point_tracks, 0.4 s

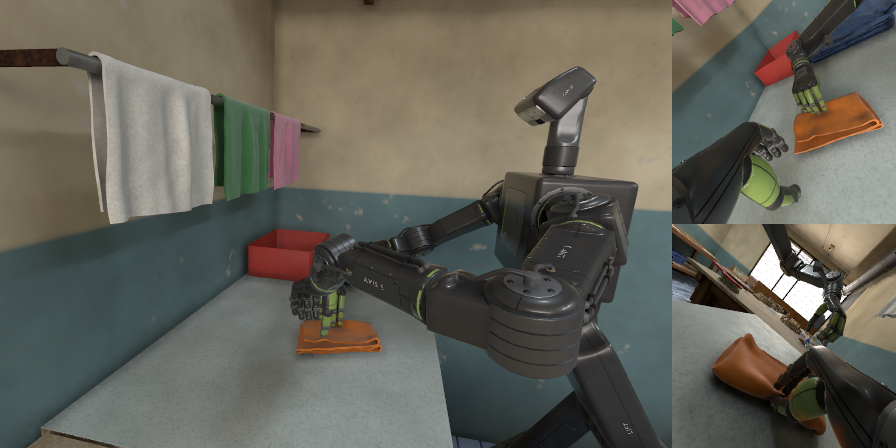R 3 273 925, -2 95 -31, 4 -31 -95, 7, tips 15 31 125, 22 53 126, 4 53 126, -13 50 122, -28 56 110. L -37 210 716, -7 96 29, 39 29 -87, 49, tips 14 -15 125, 21 -79 125, 4 -79 125, -13 -80 121, -28 -82 109. Base. Camera 487, 4 -98 -21
0: (337.2, 278.0, 0.962)
1: (336.1, 321.5, 0.938)
2: (336.5, 321.2, 0.912)
3: (0.015, 0.031, 0.125)
4: (0.022, 0.053, 0.126)
5: (0.004, 0.053, 0.126)
6: (-0.013, 0.050, 0.122)
7: (-0.028, 0.056, 0.110)
10: (320.7, 269.7, 0.681)
11: (323.5, 330.1, 0.685)
12: (312.2, 312.4, 0.746)
13: (0.014, -0.015, 0.125)
14: (0.021, -0.079, 0.125)
15: (0.004, -0.079, 0.125)
16: (-0.013, -0.080, 0.121)
17: (-0.028, -0.082, 0.109)
base: (0.000, 0.000, 0.000)

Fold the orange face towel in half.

0: (337.2, 278.9, 0.963)
1: (336.2, 322.3, 0.935)
2: (336.5, 322.2, 0.916)
3: (0.018, 0.064, 0.113)
4: (0.020, 0.035, 0.119)
5: (0.004, 0.043, 0.122)
6: (-0.013, 0.047, 0.122)
7: (-0.028, 0.049, 0.109)
10: (320.6, 269.8, 0.681)
11: (323.4, 330.2, 0.685)
12: (312.2, 312.5, 0.746)
13: (0.015, -0.015, 0.125)
15: (0.004, -0.080, 0.125)
17: (-0.027, -0.081, 0.109)
